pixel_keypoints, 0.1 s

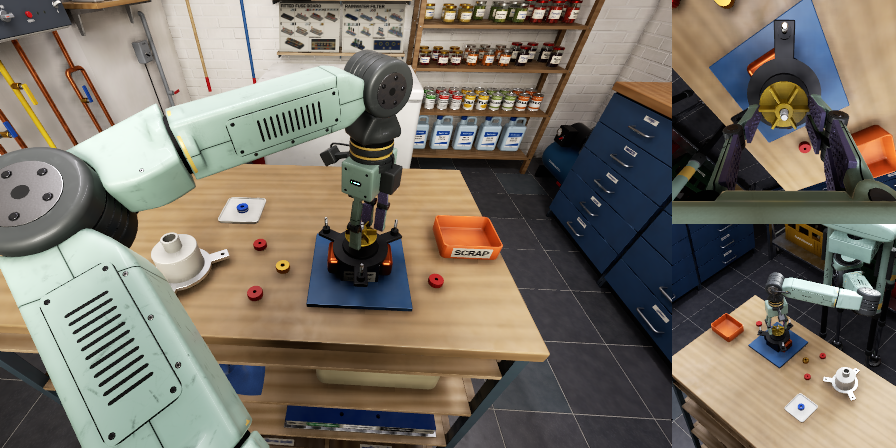R 52 10 544, 0 76 65, 55 -55 64, 55. Base. Camera 475, 0 -76 -65

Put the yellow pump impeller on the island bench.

R534398465519507474537476466 B500500500
